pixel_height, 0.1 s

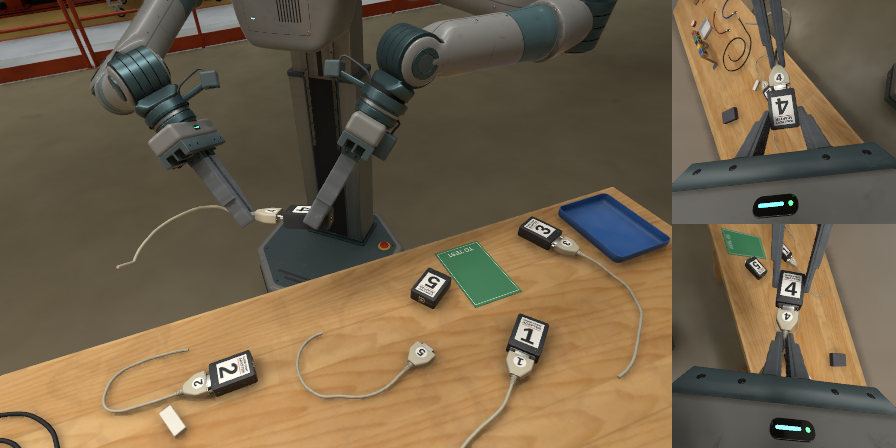R -173 426 521, 53 75 -41, -12 -41 -91, 7. L -58 418 509, -55 79 -28, 12 41 91, 49. Camera 645, -5 65 75, 100 7 0

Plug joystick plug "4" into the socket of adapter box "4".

R252215220500499498493 L312212228500501502490
